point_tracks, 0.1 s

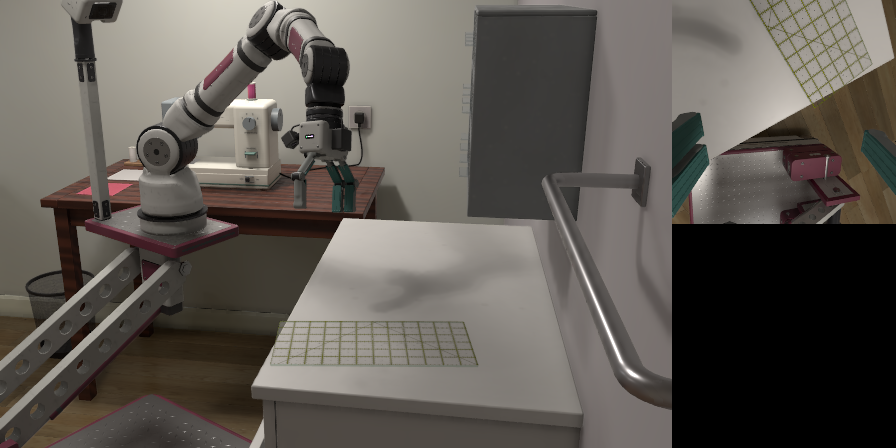R -23 -24 1230, -2 100 -3, -56 -3 -83, 118. Camera 1375, -1 -95 -31
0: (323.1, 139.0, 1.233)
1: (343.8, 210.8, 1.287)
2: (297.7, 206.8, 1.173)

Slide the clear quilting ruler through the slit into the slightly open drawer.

0: (324.6, 152.3, 1.215)
1: (347.4, 222.9, 1.247)
2: (303.7, 223.7, 1.182)
